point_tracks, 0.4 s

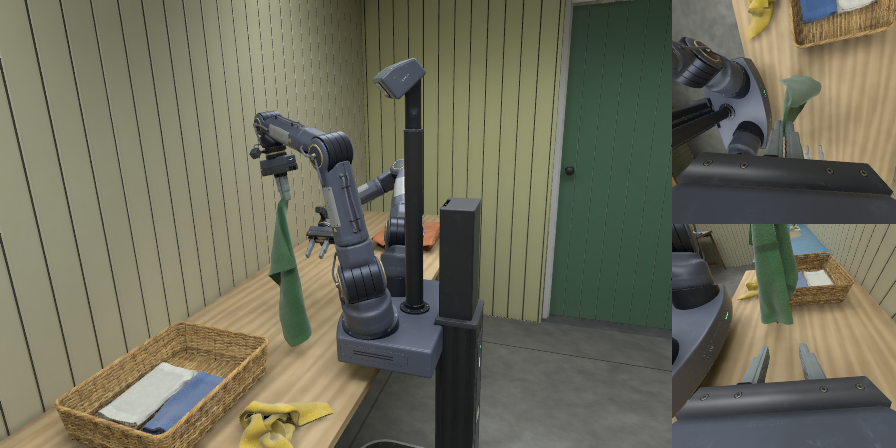R -77 111 1752, -30 72 -63, -93 -6 37, 42. L -152 -83 1464, 21 97 15, -76 7 64, 3. Base. Camera 1612, -5 -96 -28
0: (324.1, 229.5, 1.827)
1: (321.6, 254.2, 1.740)
2: (306.0, 252.8, 1.763)
10: (275.7, 156.6, 1.446)
11: (282.1, 196.1, 1.471)
12: (287.4, 195.3, 1.457)
base: (0.000, 0.000, 0.000)

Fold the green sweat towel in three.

0: (323.1, 229.0, 1.828)
1: (321.2, 253.6, 1.741)
2: (305.6, 252.4, 1.763)
10: (276.4, 155.9, 1.447)
11: (282.5, 195.4, 1.471)
12: (286.4, 195.0, 1.455)
